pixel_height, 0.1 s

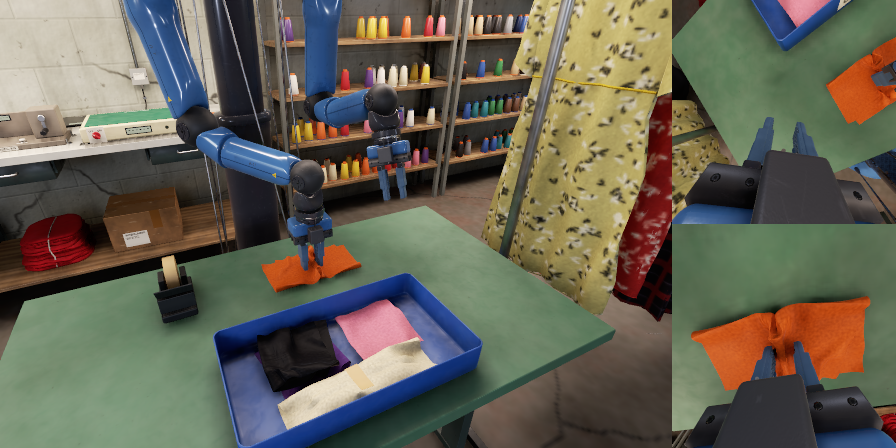R -64 528 752, 0 100 0, -91 0 -42, 28. L 140 379 824, 16 93 -34, -92 26 30, 30. Base. Camera 548, 0 49 87, 100 1 0

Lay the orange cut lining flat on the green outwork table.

R311261022500500500505 B500500500
